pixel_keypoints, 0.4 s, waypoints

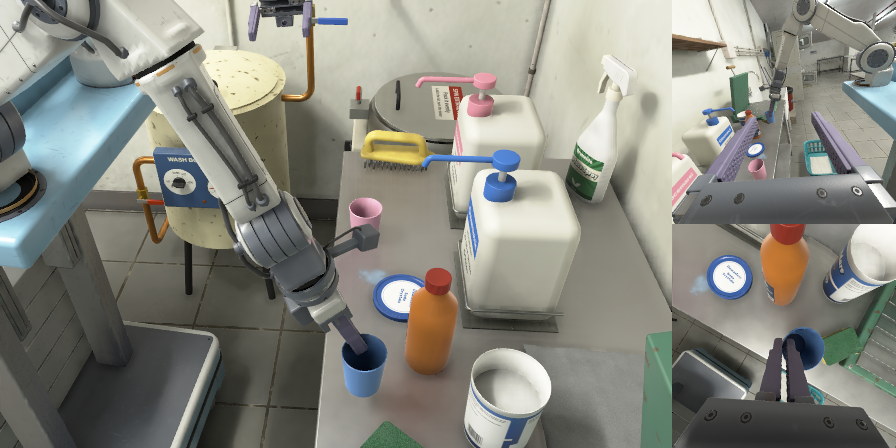R 27 155 798, 38 62 69, 37 59 -72, 5. L -97 -329 1029, 1 70 -71, -100 6 4, 80. Camera 744, 0 -76 -65

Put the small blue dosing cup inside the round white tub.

R605538368626620381636638382 L446167500
